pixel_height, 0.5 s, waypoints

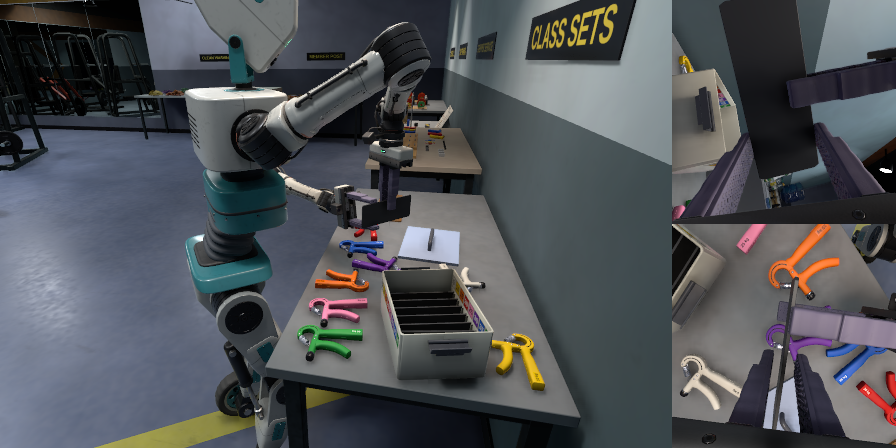R 142 373 988, -1 100 0, -52 0 85, 24. L 98 396 965, 50 -16 -85, -10 -99 13, 66. Base. Camera 606, 0 40 92, 100 1 0

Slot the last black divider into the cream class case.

R387202234500499500476 L371213211500500500490 B500500500
